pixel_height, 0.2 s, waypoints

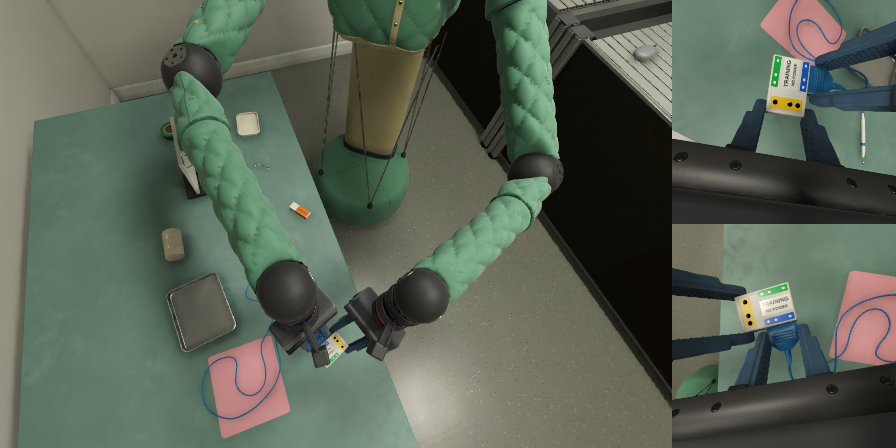R -20 685 91, 18 96 -19, -75 1 -66, 31. L 37 698 95, -58 79 -21, -63 -26 73, 40. Camera 830, 3 89 45, 100 -3 0

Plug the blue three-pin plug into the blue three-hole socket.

R316339144498500499469 L340334135501502502490
